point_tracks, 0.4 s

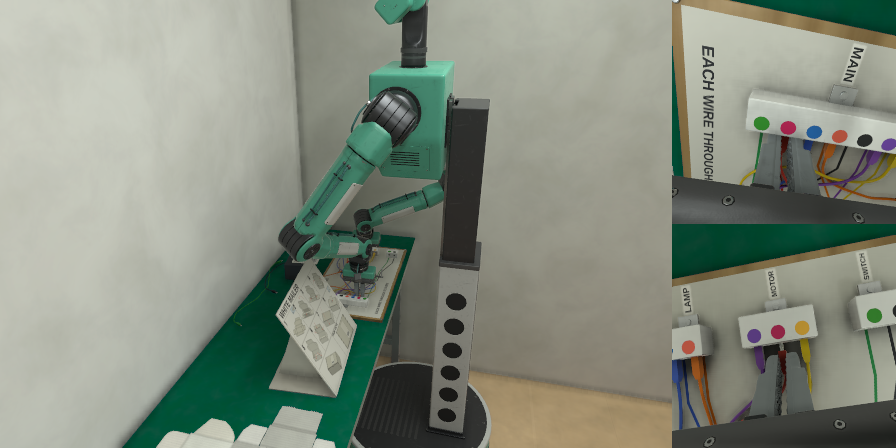R 137 122 2088, 14 65 75, 96 9 -26, 6. L 87 259 1790, 5 87 49, -96 -9 26, 7. Base. Camera 990, -3 -91 -41
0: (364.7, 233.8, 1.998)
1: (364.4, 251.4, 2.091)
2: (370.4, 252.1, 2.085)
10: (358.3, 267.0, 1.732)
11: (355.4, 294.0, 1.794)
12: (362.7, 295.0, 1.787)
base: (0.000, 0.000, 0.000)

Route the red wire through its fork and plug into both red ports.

0: (365.1, 233.4, 2.009)
1: (365.8, 250.0, 2.104)
2: (370.4, 250.5, 2.099)
10: (358.2, 267.1, 1.732)
11: (354.5, 294.2, 1.793)
12: (363.2, 295.4, 1.785)
